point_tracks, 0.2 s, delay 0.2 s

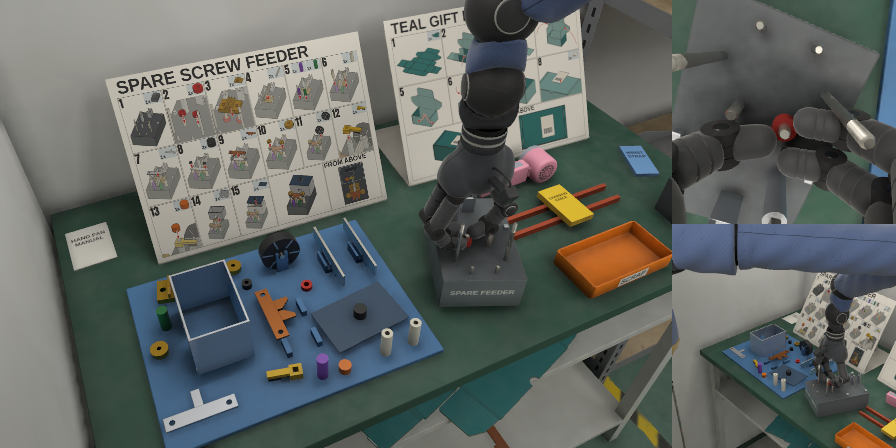R 198 23 933, 0 75 66, -95 21 -24, 5, tips 0 -17 159, 15 15 160, -15 6 159. Base. Camera 734, 0 -73 -69
0: (474.4, 175.9, 0.854)
1: (469.8, 235.9, 0.936)
2: (455.3, 239.5, 0.930)
3: (0.000, -0.017, 0.159)
4: (0.015, 0.015, 0.160)
5: (-0.015, 0.006, 0.159)
base: (0.000, 0.000, 0.000)

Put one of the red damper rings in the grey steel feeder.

0: (473.7, 179.2, 0.858)
1: (467.5, 239.0, 0.940)
2: (456.1, 241.8, 0.935)
3: (0.000, -0.015, 0.158)
4: (0.015, 0.011, 0.158)
5: (-0.015, 0.006, 0.158)
